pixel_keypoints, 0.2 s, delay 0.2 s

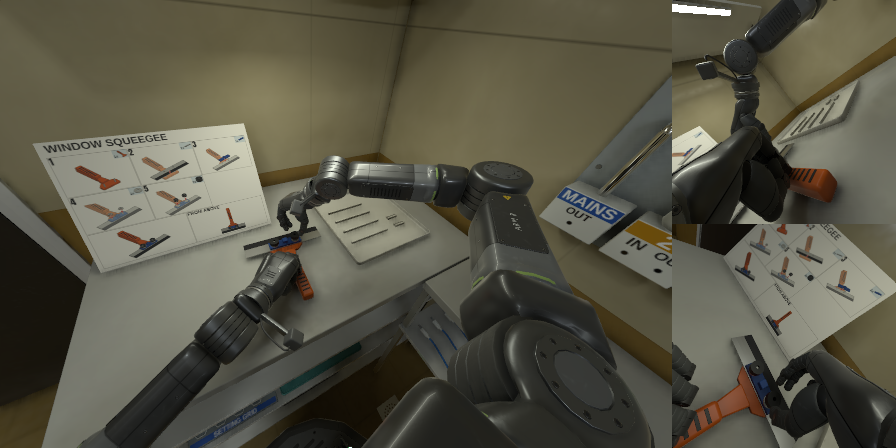R -117 12 631, -8 74 67, -85 -40 34, 30, tips 15 25 124, 24 69 125, 6 70 125, -10 40 65, -21 39 59. L -96 119 558, 15 21 97, -32 93 -16, 0, tips 21 -44 80, 17 -51 125, 6 -44 74, -10 -40 66, -22 -39 60. Base. Head -39 36. Camera 1300, 8 -74 -67

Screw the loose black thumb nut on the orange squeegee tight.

R455456510466513506450502510t500498500i500502501m500502501r500500501l500500500 L442571514460578511462567511t501501500i500502499m500500501r500500500l500500500 B500500500
